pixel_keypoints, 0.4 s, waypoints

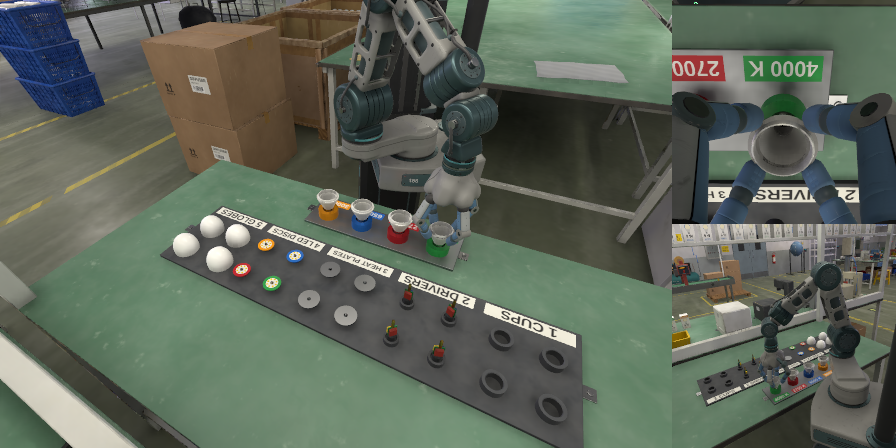R 243 11 749, 3 75 66, 29 62 -73, 52, tips 0 -35 157, 34 0 157, 0 36 157, -36 0 157. Base. Camera 575, -3 -75 -66

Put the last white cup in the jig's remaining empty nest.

R615438497595485508616525486t500488500i515500500m500512500r488500500 B500500500
